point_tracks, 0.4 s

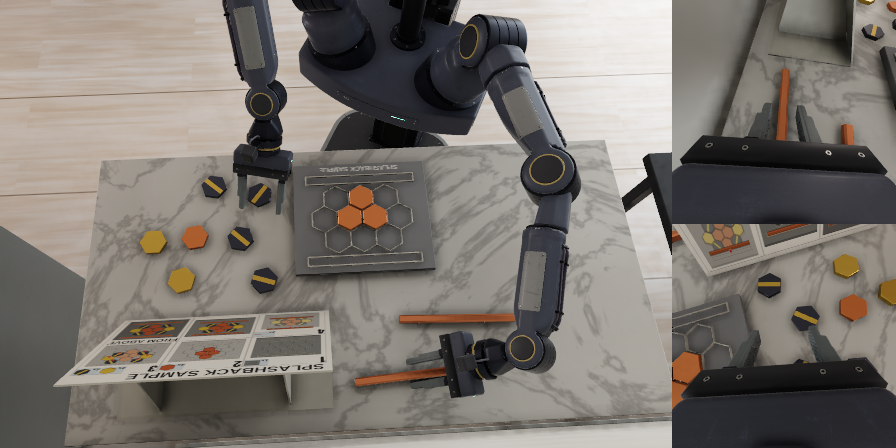R -157 -40 1097, -12 88 47, -99 -16 5, 67. L 152 285 1005, -79 31 53, -12 -92 37, 33. Base. Camera 1091, 1 -37 -93
0: (262.9, 149.8, 1.040)
1: (280.3, 207.2, 1.094)
2: (239.6, 200.6, 1.099)
10: (472.8, 361.1, 0.940)
11: (412.3, 357.8, 1.014)
12: (417.2, 386.5, 0.995)
base: (0.000, 0.000, 0.000)

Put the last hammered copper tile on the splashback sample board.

0: (220.2, 157.3, 1.046)
1: (233.4, 217.5, 1.087)
2: (193.8, 207.3, 1.095)
10: (472.5, 361.0, 0.940)
11: (412.0, 357.7, 1.014)
12: (416.9, 386.4, 0.995)
